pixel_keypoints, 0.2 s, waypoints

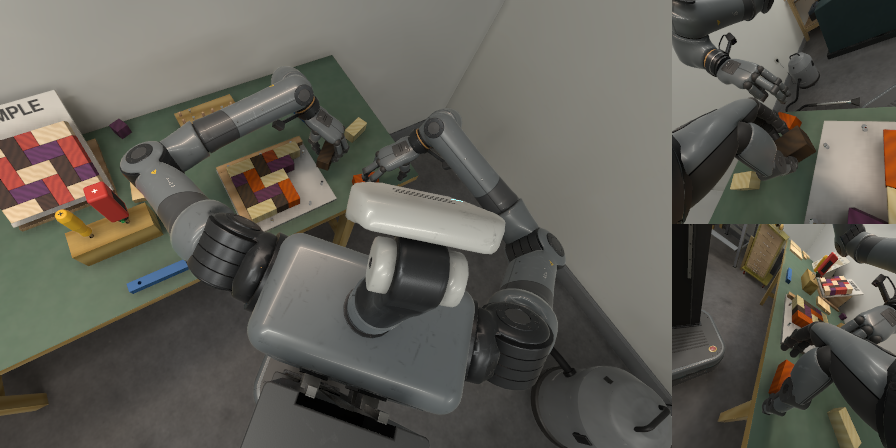R 137 -126 965, -13 41 90, -96 16 -21, 81, tips 17 -2 124, 28 95 125, 6 95 125, -13 40 66. L -26 -198 958, -6 41 91, -95 -31 8, 31, tips 17 -23 124, 26 -71 125, 6 -71 124, -13 -42 57. Base. Camera 905, 10 -40 -91

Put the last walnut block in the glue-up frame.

R547387522551421519521428520t500500500i500500500m500500500r500500500 L486353494479394493492397497t501488498i499507499m500506499r500500500 B500500500
